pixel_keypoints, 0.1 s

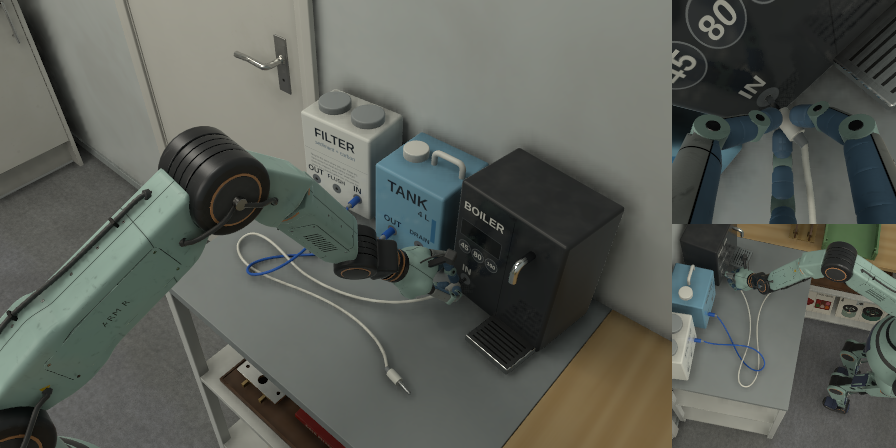R 217 114 1163, 74 27 62, -33 95 -2, 10, tips 0 -10 144, 12 7 145, -13 6 145. Camera 943, -4 -73 -68

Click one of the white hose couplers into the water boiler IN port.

R572566501616580501613596501t500501499i479494488m523496487
